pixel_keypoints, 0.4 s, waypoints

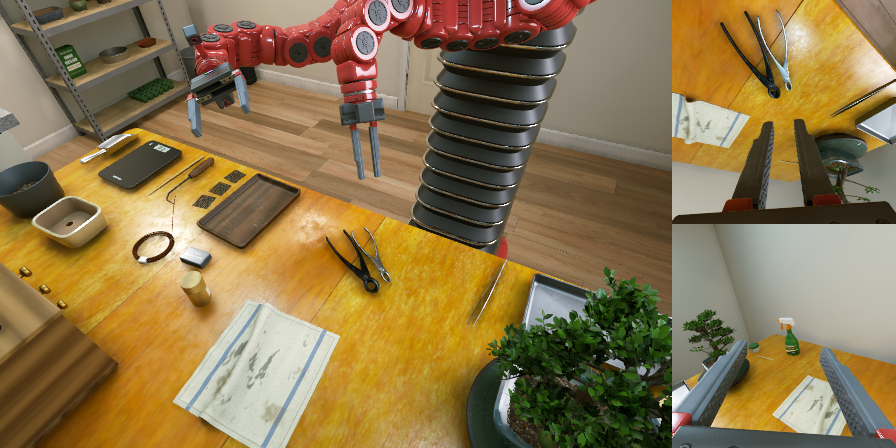R -194 -178 611, 28 72 -63, -91 41 7, 80. L 67 -106 743, 14 95 27, 98 -17 8, 22. Camera 679, -7 -70 -71

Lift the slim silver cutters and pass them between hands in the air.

R395365609425402622378435620 L525401606
